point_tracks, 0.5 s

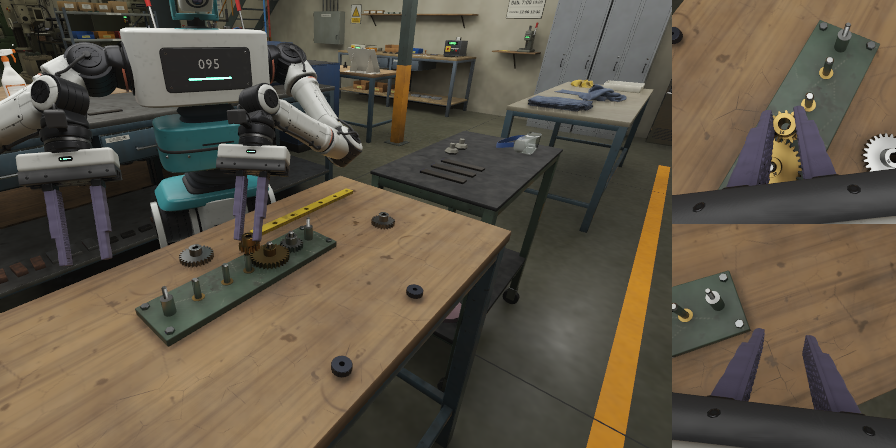R -401 50 590, 17 98 -3, -93 16 -33, 44. L -164 19 686, -6 99 -11, -100 -5 6, 23. Base. Camera 443, 2 -88 -48
0: (73.3, 180.8, 0.594)
1: (107.7, 250.6, 0.601)
2: (61.4, 258.0, 0.580)
10: (252.4, 170.6, 0.700)
11: (235.6, 232.8, 0.687)
12: (258.5, 234.1, 0.685)
base: (0.000, 0.000, 0.000)

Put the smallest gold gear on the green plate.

0: (73.2, 180.8, 0.594)
1: (107.7, 250.6, 0.601)
2: (61.3, 258.0, 0.580)
10: (249.5, 171.0, 0.700)
11: (238.2, 233.5, 0.687)
12: (249.3, 234.2, 0.685)
